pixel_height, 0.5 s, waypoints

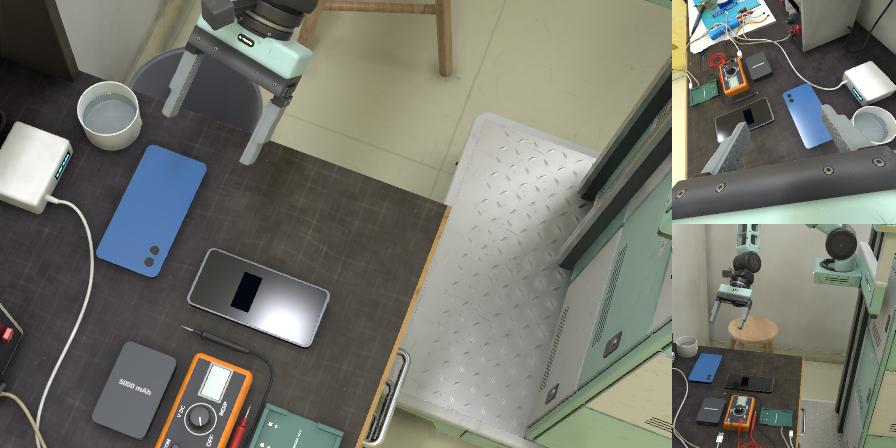R -68 1008 485, -41 65 -64, -84 0 54, 88. Camera 1161, 6 93 35, 100 -6 0

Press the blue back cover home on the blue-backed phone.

done
